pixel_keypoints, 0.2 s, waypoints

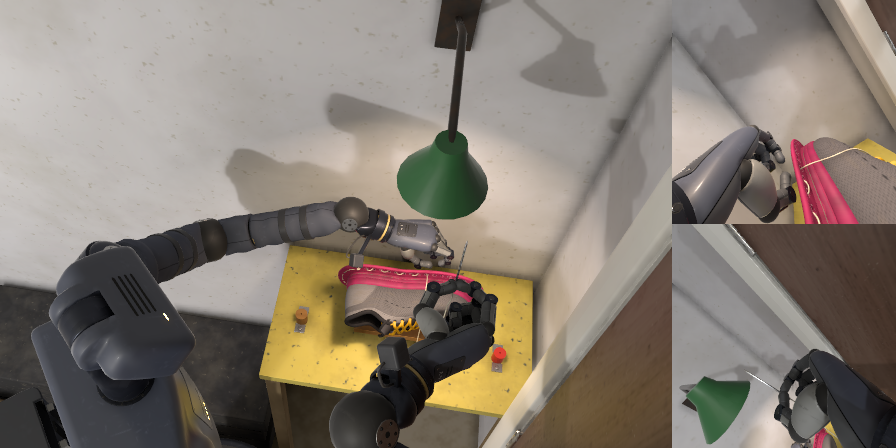R 147 69 840, 6 -72 69, 100 8 -1, 0, tips 18 39 106, 19 51 108, 7 45 63, -10 43 56, -22 41 51. L 215 89 1460, 52 59 62, -83 18 52, 5, tips 17 -33 106, 18 -61 108, 6 -43 75, -10 -40 66, -21 -39 60. Base. Camera 1487, 1 -55 -83

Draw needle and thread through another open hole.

R622689556607581561622583561t502514490i502491495r500500500l501499501 L575512500593562501606560499t501501500i499500500m500500501r500500500l500500500 B500500500
